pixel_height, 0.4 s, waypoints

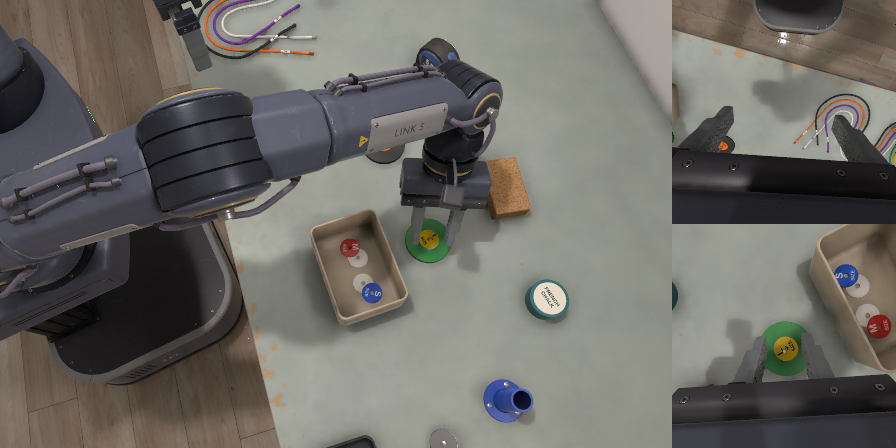R 139 698 233, -2 89 -45, -100 0 5, 38. L -192 514 450, 0 100 0, -45 0 89, 110. Camera 738, 0 94 34, 100 0 0

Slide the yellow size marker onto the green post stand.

R424228101500500500500 L183024225500500500500
